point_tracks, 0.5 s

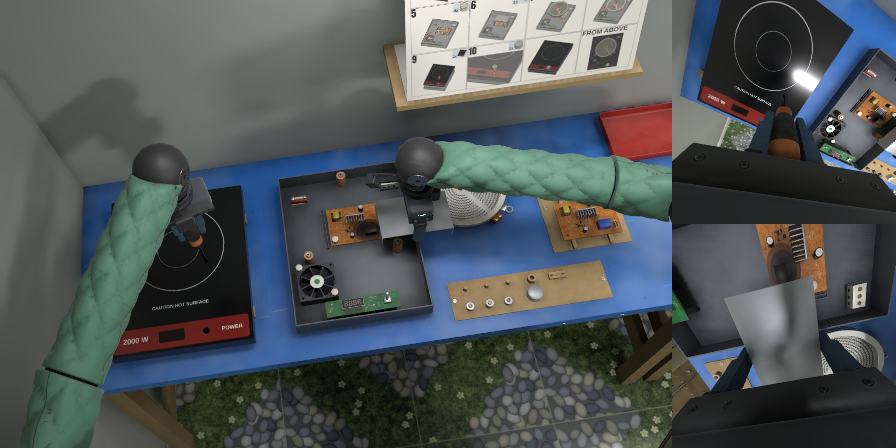R 160 -18 1487, 5 45 89, -14 -88 46, 87. L -268 11 1326, 5 46 89, 91 -38 15, 29. Base. Camera 1415, -5 -46 -89
0: (415.7, 185.0, 1.380)
1: (417.8, 237.2, 1.462)
2: (407.8, 191.9, 1.511)
10: (173.7, 196.9, 1.220)
11: (202.1, 224.0, 1.330)
12: (177.0, 234.0, 1.323)
base: (0.000, 0.000, 0.000)

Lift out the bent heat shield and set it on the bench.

0: (483.8, 195.7, 1.363)
1: (481.8, 245.9, 1.447)
2: (470.7, 204.0, 1.492)
10: (173.2, 197.1, 1.220)
11: (194.3, 227.1, 1.328)
12: (184.1, 231.2, 1.325)
